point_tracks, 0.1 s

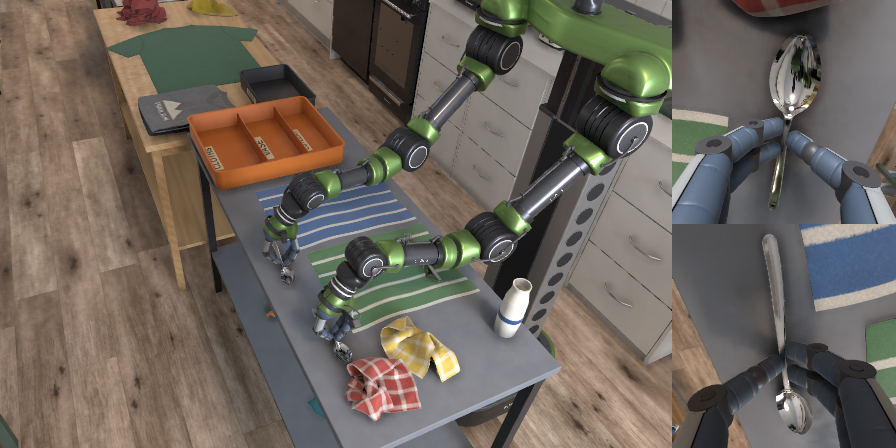R -150 97 1498, -5 76 65, 95 -16 26, 1, tips 0 -9 145, 12 10 146, -12 9 146. L -8 265 1316, -5 76 65, -85 30 -42, 2, tips 0 10 145, 12 -8 147, -12 -10 146. Base. Camera 1083, 5 -75 -65
0: (279.7, 225.5, 1.419)
1: (276.4, 259.1, 1.495)
2: (284.1, 257.7, 1.500)
3: (0.000, -0.009, 0.145)
4: (0.012, 0.010, 0.146)
5: (-0.012, 0.009, 0.146)
10: (334.5, 299.8, 1.238)
11: (327.9, 334.5, 1.312)
12: (335.6, 331.0, 1.321)
13: (0.000, 0.010, 0.145)
14: (0.012, -0.008, 0.147)
15: (-0.012, -0.010, 0.146)
base: (0.000, 0.000, 0.000)

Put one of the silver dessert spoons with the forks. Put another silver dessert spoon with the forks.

0: (279.5, 224.4, 1.416)
1: (276.6, 258.0, 1.492)
2: (283.7, 256.8, 1.497)
3: (0.000, -0.002, 0.142)
4: (0.012, 0.003, 0.144)
5: (-0.012, 0.003, 0.144)
10: (334.5, 298.4, 1.235)
11: (328.3, 333.2, 1.309)
12: (335.4, 330.0, 1.317)
13: (0.000, 0.003, 0.142)
14: (0.012, -0.001, 0.144)
15: (-0.012, -0.004, 0.144)
